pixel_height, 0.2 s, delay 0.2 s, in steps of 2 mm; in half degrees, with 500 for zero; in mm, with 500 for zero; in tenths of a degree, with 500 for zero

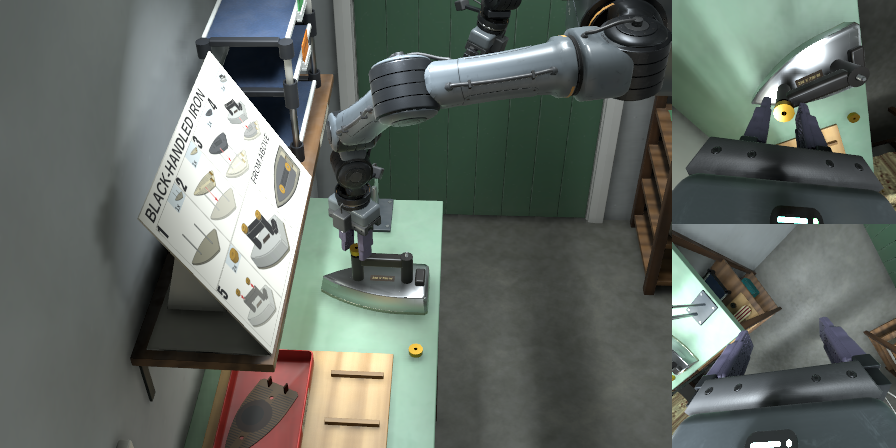R 247 1157 1823, -27 96 3, 55 13 83, 94. L -34 1248 1347, 0 100 0, 74 0 -68, 36. Base. Camera 2178, -4 66 75, 100 6 0

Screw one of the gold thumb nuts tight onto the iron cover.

R472072511 L356247465500398500500
